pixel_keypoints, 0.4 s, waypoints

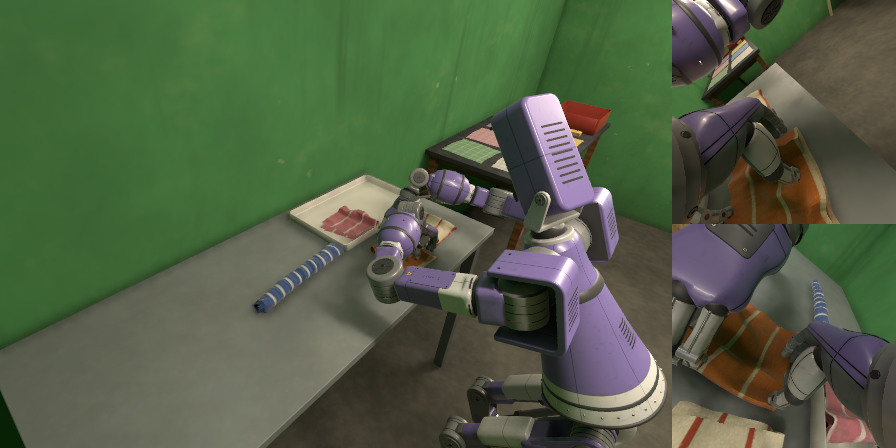R 215 41 1448, -5 83 56, -74 35 -58, 62, tips 15 8 124, 21 85 125, 4 85 125, -13 85 122. L 305 97 1372, -5 83 55, -73 35 -59, 61, tips 15 -9 124, 21 -85 125, 4 -85 125, -13 -86 122. Base. Camera 1702, 5 -83 -56

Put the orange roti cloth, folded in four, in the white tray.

R562477505566512506549526502t500500500i500500500m500500500r500500500 L592501504578551502594537506t500500500i500500500m500500500r500500500
